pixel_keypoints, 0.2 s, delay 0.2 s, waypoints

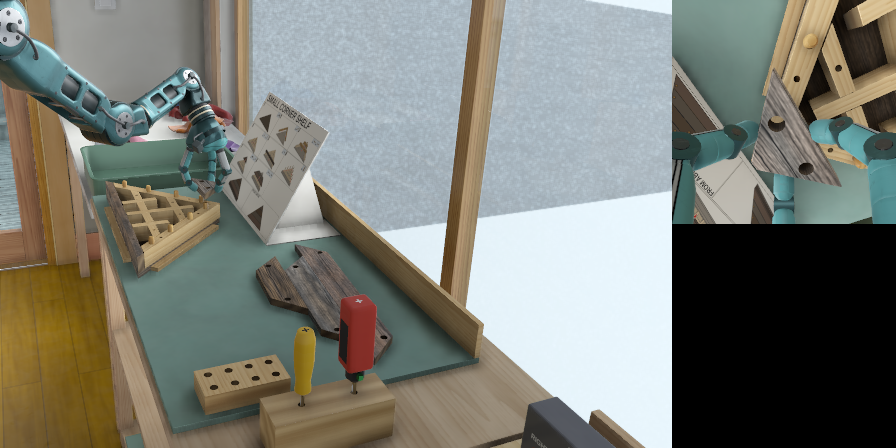R -311 -98 1741, -5 92 38, -83 -25 49, 47, tips 0 -31 152, 28 16 152, -27 15 152. Base. Camera 725, 4 -92 -39

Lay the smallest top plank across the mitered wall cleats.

R369373507377448509363440506t500511497i486491495m515491494 B500500500
